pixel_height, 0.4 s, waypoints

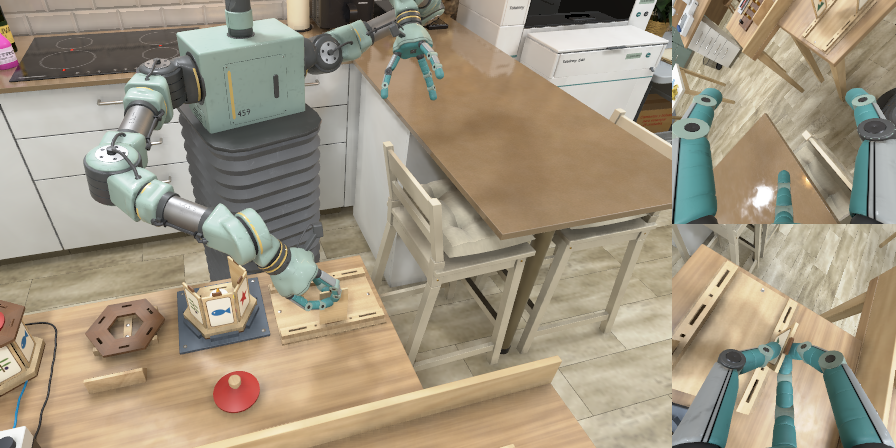R 0 710 655, 59 79 17, 27 0 -96, 3, tips 0 -13 147, 8 5 146, -5 4 147. L 207 470 1110, 14 71 -69, -98 18 -2, 142, tips 0 82 147, 71 -41 147, -71 -41 147. Camera 808, 1 63 78, 100 -2 0

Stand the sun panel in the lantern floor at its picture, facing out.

R327290112500500500518t500524485i472484478m525485476 L418087337500500500500
